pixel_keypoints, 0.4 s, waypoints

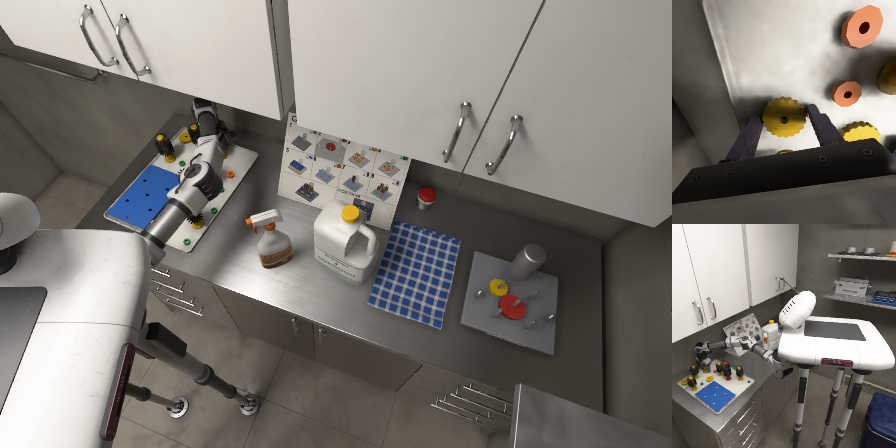R -443 -272 1461, -3 52 85, -23 82 -52, 65. Base. Camera 1124, 3 -53 -85

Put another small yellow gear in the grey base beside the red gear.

R376354491386380488380398495 B500500500
